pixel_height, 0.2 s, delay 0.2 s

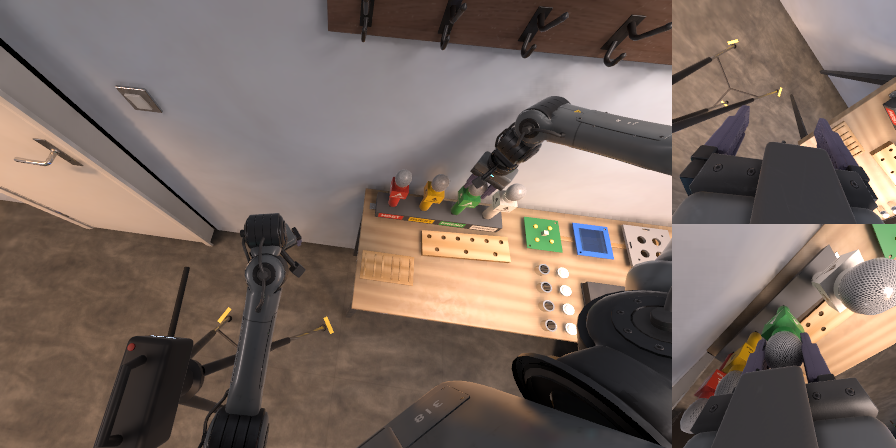R 421 747 405, 0 100 0, 77 0 -64, 46. L -150 725 206, -6 99 10, 85 0 53, 94. Base. Camera 966, 0 93 36, 100 0 0

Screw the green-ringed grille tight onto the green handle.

R476187218500474500515 L279249241 B500500500
